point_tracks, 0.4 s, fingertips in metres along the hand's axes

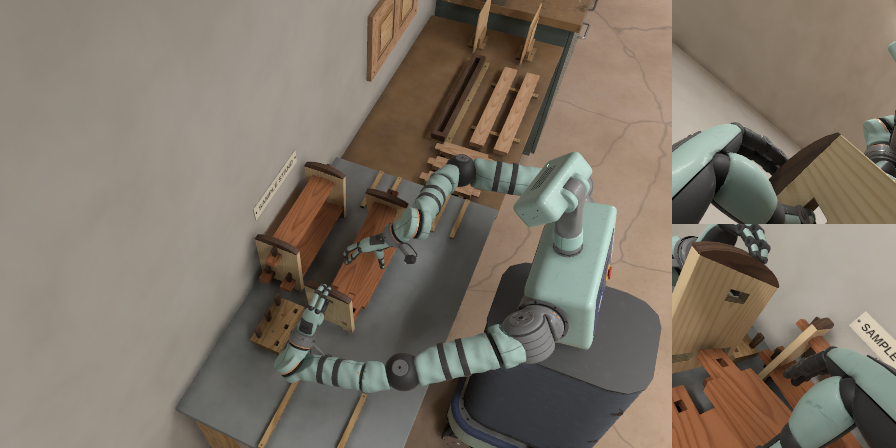R 78 107 1657, -16 65 75, -98 -16 -7, 81, tips 12 -10 103, 18 88 105, 4 90 105. L -21 178 1550, 48 -74 47, 5 56 82, 37, tips 11 -13 105, 16 -63 105, 3 -63 105. Base. Camera 2363, -3 -60 -80
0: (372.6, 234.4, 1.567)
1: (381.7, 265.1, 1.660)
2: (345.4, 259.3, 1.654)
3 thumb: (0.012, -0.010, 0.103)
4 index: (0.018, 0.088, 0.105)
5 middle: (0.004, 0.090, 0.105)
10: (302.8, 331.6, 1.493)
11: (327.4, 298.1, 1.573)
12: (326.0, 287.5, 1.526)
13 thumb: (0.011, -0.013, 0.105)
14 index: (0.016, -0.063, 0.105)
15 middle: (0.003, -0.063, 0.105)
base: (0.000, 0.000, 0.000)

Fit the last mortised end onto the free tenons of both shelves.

0: (363.3, 227.3, 1.589)
1: (374.7, 264.3, 1.663)
2: (340.0, 253.0, 1.680)
3 thumb: (0.012, -0.010, 0.104)
4 index: (0.018, 0.089, 0.104)
10: (302.8, 331.5, 1.493)
11: (327.3, 296.6, 1.567)
12: (326.2, 288.8, 1.532)
13 thumb: (0.015, -0.051, 0.092)
14 index: (0.017, -0.038, 0.097)
15 middle: (0.004, -0.050, 0.101)
